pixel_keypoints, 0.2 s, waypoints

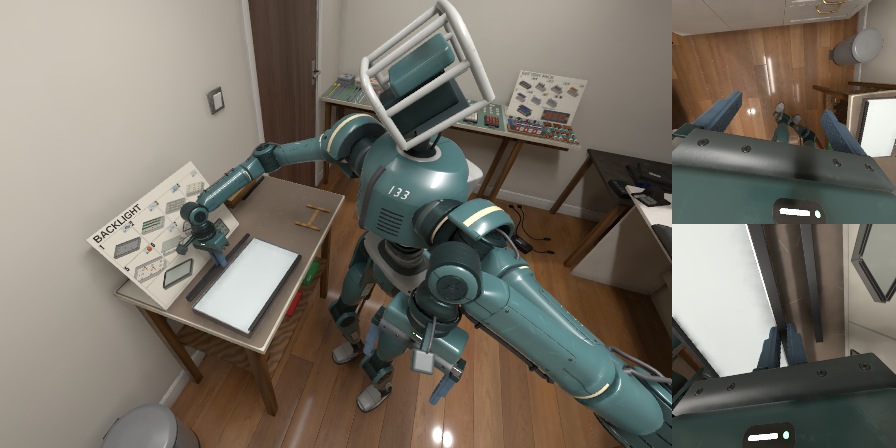R -390 130 1032, 14 77 62, -91 -14 38, 11. L 105 232 487, -20 83 52, -79 -45 41, 110. Base. Camera 884, 5 -72 -69

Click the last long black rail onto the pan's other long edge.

R372518502388559504384556500 B500500500
